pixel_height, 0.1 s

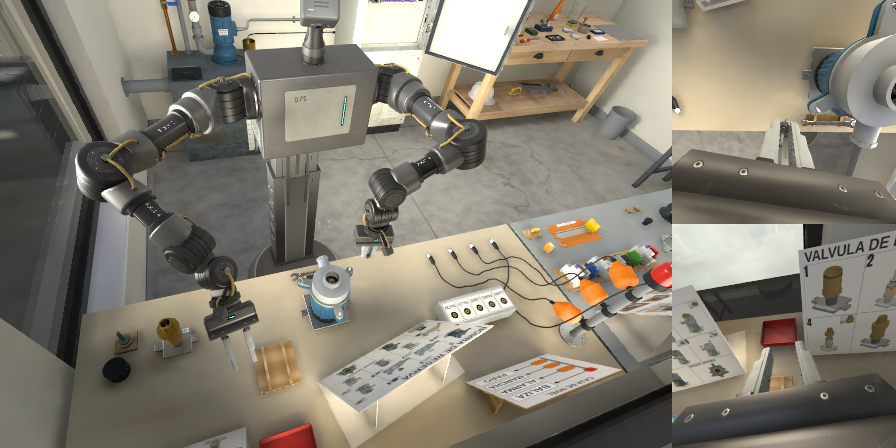R -123 823 273, 35 62 -70, -89 0 -45, 32. L 195 883 632, 0 100 0, -99 0 -10, 13. Base. Camera 1082, 8 76 64, 99 -11 0

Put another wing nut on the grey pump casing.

R243358258 L355259192500482500487
